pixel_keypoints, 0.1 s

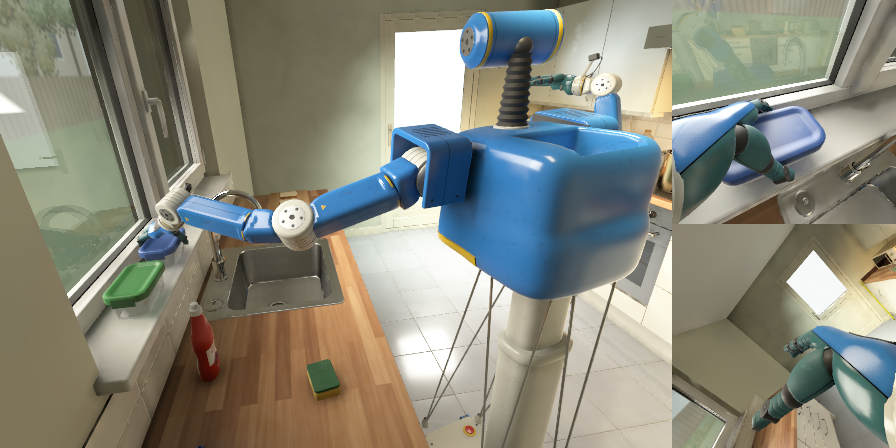R 688 -502 1266, -97 -5 22, 22 -39 89, 96, tips 15 -12 123, 21 106 124, 4 106 125. L -482 44 1083, 12 42 90, 98 -20 -4, 96, tips 1 -21 125, 23 -136 102, 5 -136 105. Base. Camera 737, -5 -92 -39

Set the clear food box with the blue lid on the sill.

R730284500697288500688286500 L316491495t509539494i499505504m500504502 B500500500
